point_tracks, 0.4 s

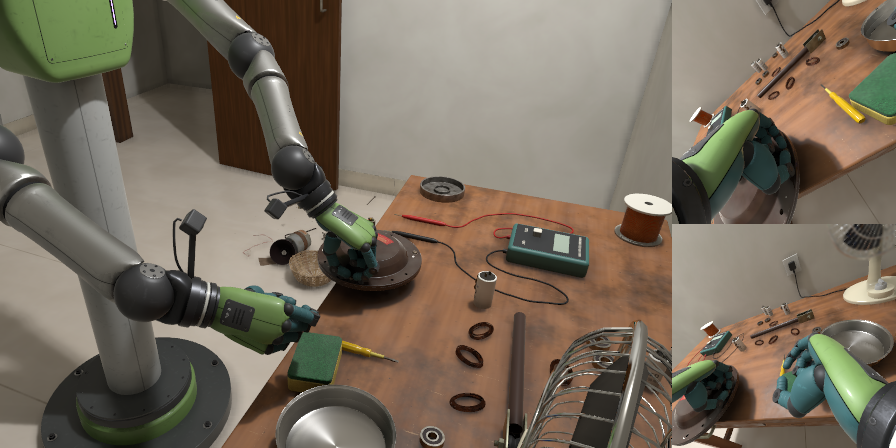R -50 122 783, 52 11 84, 80 29 -53, 5, tips 18 33 107, 18 61 108, 6 44 74, -10 40 66, -22 39 59. L 32 98 940, 7 88 47, -91 -13 39, 0, tips 18 -35 106, 19 -55 108, 6 -43 68, -10 -40 61, -21 -40 55. Camera 1318, 1 -87 -50
0: (246.3, 309.2, 0.682)
1: (294.6, 303.6, 0.790)
2: (307.5, 309.9, 0.777)
3: (0.018, 0.033, 0.107)
4: (0.018, 0.061, 0.108)
5: (0.006, 0.044, 0.074)
6: (-0.010, 0.040, 0.066)
7: (-0.022, 0.039, 0.059)
10: (349.0, 218.1, 0.884)
11: (347.8, 277.9, 0.944)
12: (358.4, 279.9, 0.936)
13: (0.018, -0.035, 0.106)
14: (0.019, -0.055, 0.108)
15: (0.006, -0.043, 0.068)
16: (-0.010, -0.040, 0.061)
17: (-0.021, -0.040, 0.055)

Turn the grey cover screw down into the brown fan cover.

0: (246.6, 309.2, 0.682)
1: (294.8, 303.6, 0.790)
2: (307.8, 309.8, 0.777)
3: (0.018, 0.032, 0.107)
10: (351.0, 216.9, 0.887)
11: (349.5, 277.0, 0.946)
12: (356.8, 281.4, 0.932)
13: (0.018, -0.039, 0.104)
14: (0.019, -0.050, 0.106)
15: (0.006, -0.044, 0.067)
16: (-0.010, -0.041, 0.059)
17: (-0.021, -0.040, 0.053)
